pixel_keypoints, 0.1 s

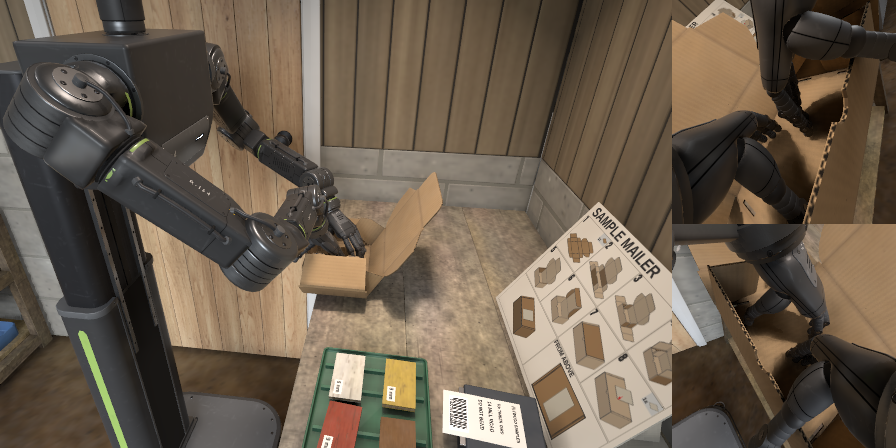R -50 96 1044, -37 79 49, 89 14 44, 81, tips 13 -17 100, 17 92 103, 4 93 102, -10 96 99, -24 93 82. L 11 80 1105, 0 88 47, -72 -33 61, 81, tips 13 12 101, 18 -94 101, 4 -93 102, -10 -96 99, -23 -93 82. Base. Camera 1440, 2 -88 -48

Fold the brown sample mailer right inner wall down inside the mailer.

R498504502461556501497561502t500501500i501503498m499505500l500500500 L506450485493503487520523485t498515489i500486489m500483488r500487491l499490490 B500500500
